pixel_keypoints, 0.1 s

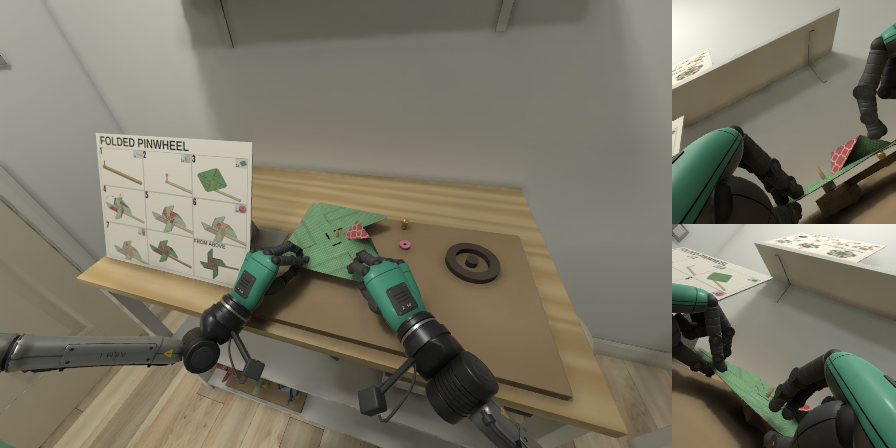R 43 98 472, -29 0 96, -31 -95 -9, 17, tips 15 31 125, 24 62 126, 7 63 126, -10 40 66, -22 39 60. L -72 72 515, 59 -18 78, -18 92 35, 0, tips 15 -36 124, 24 -49 125, 6 -52 124, -9 -41 58, -21 -40 52. Base. Head 17 26. Camera 439, -7 -77 -64

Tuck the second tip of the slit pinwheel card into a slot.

R553585478523576483519556485t500505500i500493500m500494500r500500499l500500500 L413583500463558500464545500t501488496i498504498m499502499r499499499l500500500 B500500500
